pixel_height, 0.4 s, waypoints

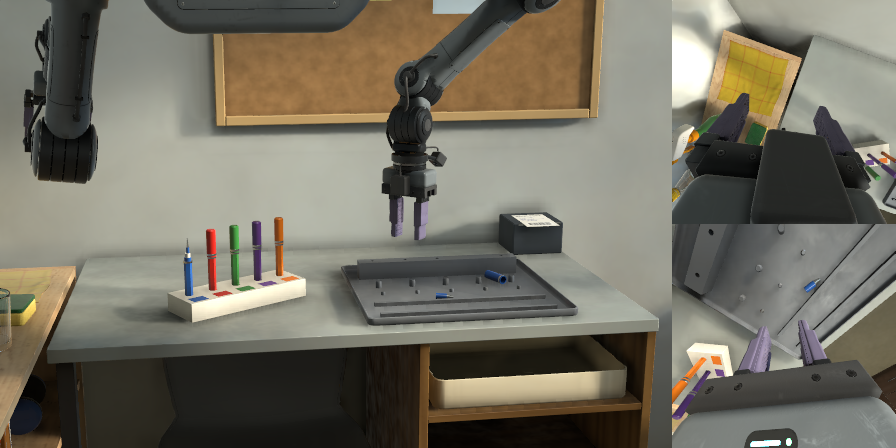R 138 439 1809, 0 100 -1, 83 0 -55, 40. L -547 253 1868, -24 90 37, 94 12 30, 94. Base. Camera 579, 0 23 97, 100 0 0

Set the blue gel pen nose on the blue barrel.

R444267066501453500500 L055132326500500500500 B500500500
